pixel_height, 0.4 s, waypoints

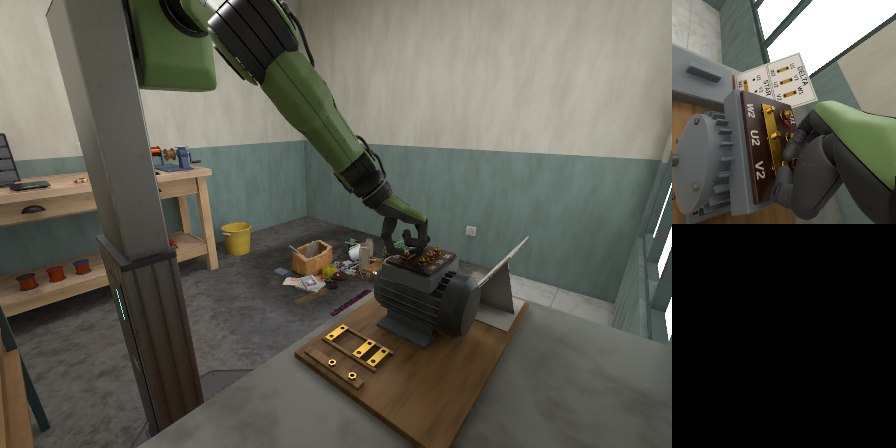R 150 279 599, 7 97 -24, 99 -3 15, 2, tips 17 34 106, 18 59 108, 7 43 70, -10 40 62. Base. Camera 469, 0 32 95, 100 1 0

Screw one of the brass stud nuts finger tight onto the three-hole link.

R406257188514547491499t501504498i501493497m500500495r500500496 B500500500
